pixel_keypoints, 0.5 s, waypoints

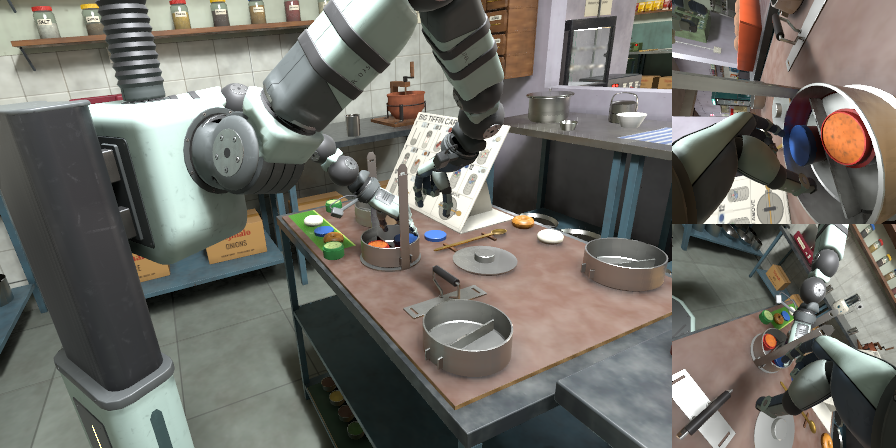R 186 -33 818, 9 92 38, -52 -29 81, 38, tips 12 4 104, 13 73 105, 6 36 62, -8 34 55. L 156 15 1033, 38 66 65, -80 -12 58, 47, tips 13 2 105, 13 -79 106, 5 -37 62, -8 -34 55. Base. Camera 1268, -9 -92 -37

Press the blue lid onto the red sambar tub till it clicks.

R595381500607480497584467503t500500500i500500500m500500500r500500500 L538466503552503508574513493t499500500i500498499m500500500r500500500 B500500500
